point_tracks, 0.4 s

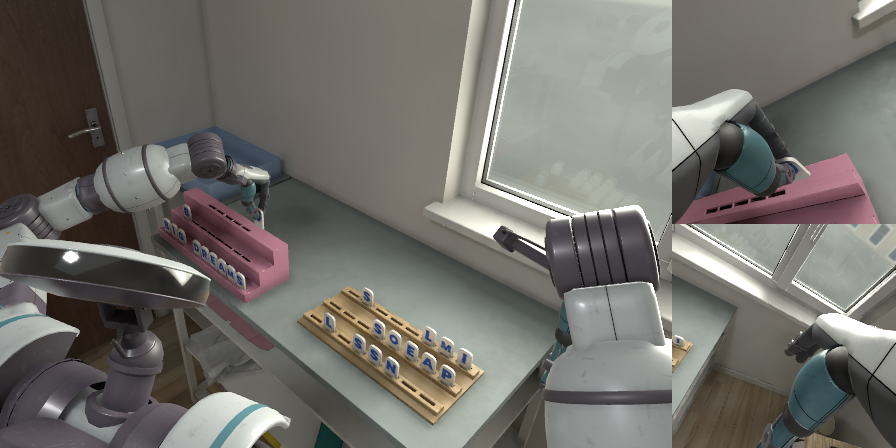R 323 170 660, -1 84 54, 81 -31 50, 119, tips 21 -14 152, 30 130 154, 6 130 155. L -212 -35 1377, 4 80 60, -54 52 -66, 0, tips 21 -47 153, 26 -67 155, 9 -55 79. Camera 1738, 1 -85 -53
0: (611.2, 281.5, 0.595)
1: (550.8, 377.8, 0.626)
2: (611.9, 331.3, 0.694)
3: (0.021, -0.014, 0.152)
4: (0.030, 0.130, 0.154)
5: (0.006, 0.130, 0.155)
10: (251.1, 171.9, 1.305)
11: (254.7, 211.8, 1.371)
12: (259.4, 208.1, 1.384)
13: (0.021, -0.047, 0.153)
14: (0.026, -0.067, 0.155)
15: (0.009, -0.055, 0.079)

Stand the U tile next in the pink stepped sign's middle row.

0: (611.4, 281.0, 0.595)
1: (551.2, 377.4, 0.625)
2: (612.2, 330.9, 0.694)
10: (215.6, 161.1, 1.363)
11: (220.6, 199.8, 1.429)
12: (225.5, 196.4, 1.442)
13: (0.024, -0.065, 0.147)
14: (0.028, -0.048, 0.148)
